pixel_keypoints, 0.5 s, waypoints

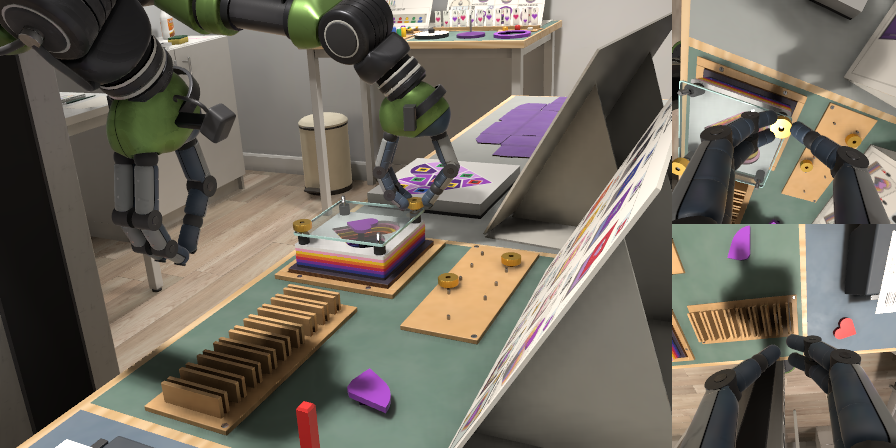R -142 16 669, 9 93 36, -49 35 -80, 7, tips 0 -13 145, 12 11 146, -12 11 146. L 108 -37 1002, 6 92 38, 97 4 -26, 14, tips 0 15 144, 12 -16 146, -12 -16 146. Base. Camera 414, -8 -93 -36

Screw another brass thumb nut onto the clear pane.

R318328500352516502330536497t500500500i500499500m500499500 L577326501587458500572457498t500487495i500510496m500510496 B500500500
